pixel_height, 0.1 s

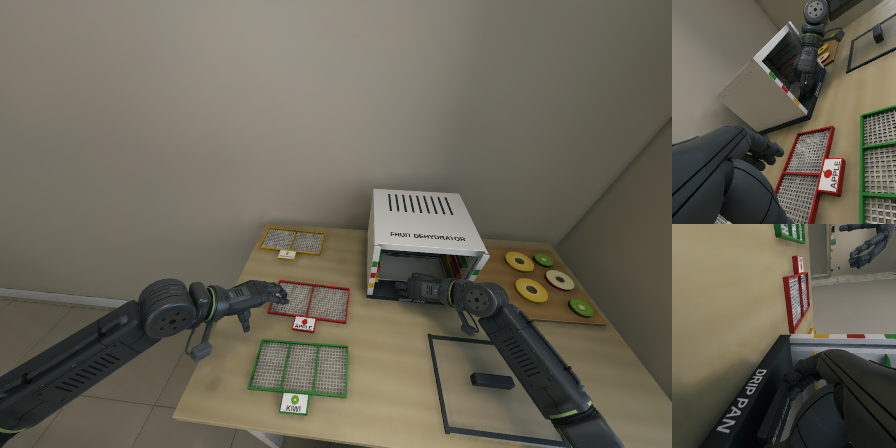R 214 583 381, 2 75 66, -100 -4 8, 51, tips 12 7 104, 20 70 106, 6 71 105, -9 36 47, -18 35 42. L -155 506 266, 17 98 13, -79 21 -58, 81, tips 13 10 103, 18 -89 104, 3 -90 105, -11 -90 102, -24 -88 86. Base. Camera 620, 0 67 75, 100 0 0

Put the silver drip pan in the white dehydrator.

R411284036501499500485t500511500i499495500m500493498r500499500l500500500 L265313114 B500500500
